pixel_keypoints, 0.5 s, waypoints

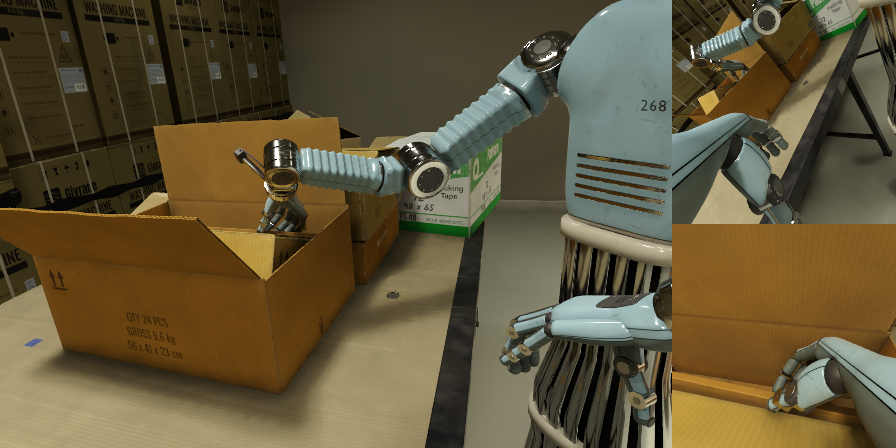R -160 15 1019, -58 77 25, 36 -3 93, 9, tips 24 82 125, 25 108 127, 6 107 127, -11 106 122, -27 105 106. L 283 183 515, 12 96 27, 53 16 -83, 108, tips 16 -23 126, 25 -155 127, 7 -155 127, -11 -156 122, -28 -156 103. Camera 536, -8 -94 -32

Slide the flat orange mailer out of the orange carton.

R460451499425510494429511488t500501498i500498500m500498500r500498500l500498500 L741593500798777500690700500
